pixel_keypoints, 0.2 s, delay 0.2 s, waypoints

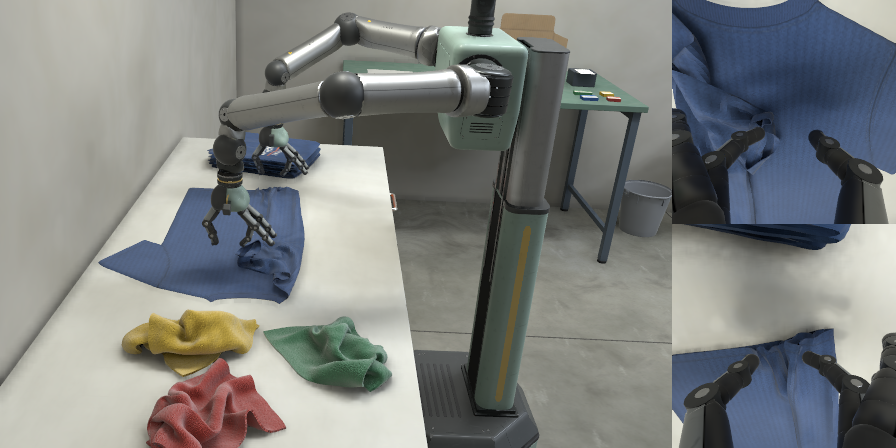R -198 -168 2184, -4 91 41, 100 6 -2, 49, tips 0 -38 145, 23 102 129, 0 29 146, -23 102 129. L -259 39 1697, -5 91 40, -100 -6 0, 50, tips 0 38 145, 23 -102 130, 0 -30 146, -23 -102 129. Base. Camera 1625, 5 -91 -41

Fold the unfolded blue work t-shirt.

R437368499425422499450423499t500502500i500500500m500505501r500501500 L398456502382523501413525502t500498500i500500499m500497501r500500500 B500500500
